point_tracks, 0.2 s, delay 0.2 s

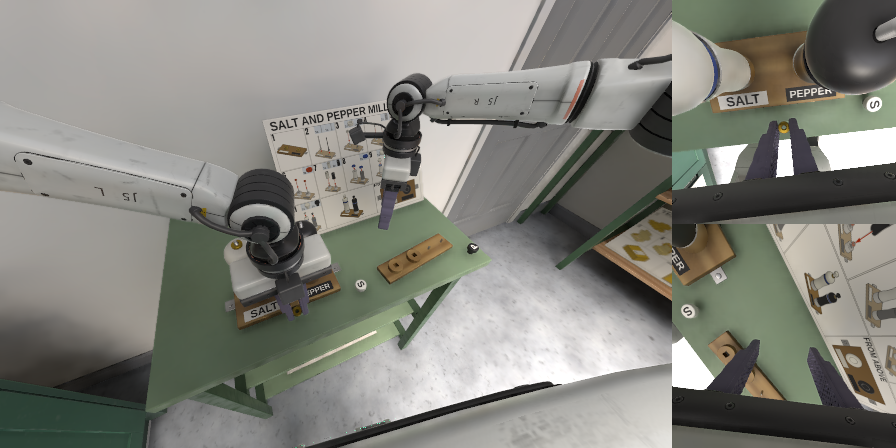R 122 -28 556, 0 69 72, 23 -70 67, 72. L -74 160 420, 0 69 73, 91 -30 28, 16. Base. Camera 468, 0 -69 -72
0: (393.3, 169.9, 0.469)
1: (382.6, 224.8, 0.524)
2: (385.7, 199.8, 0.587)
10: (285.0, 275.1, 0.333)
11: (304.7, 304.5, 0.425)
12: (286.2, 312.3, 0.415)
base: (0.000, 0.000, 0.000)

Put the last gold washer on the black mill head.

0: (393.4, 170.0, 0.469)
1: (382.7, 224.9, 0.524)
2: (385.8, 199.8, 0.587)
10: (280.6, 222.8, 0.279)
11: (302.3, 270.4, 0.370)
12: (284.8, 277.0, 0.361)
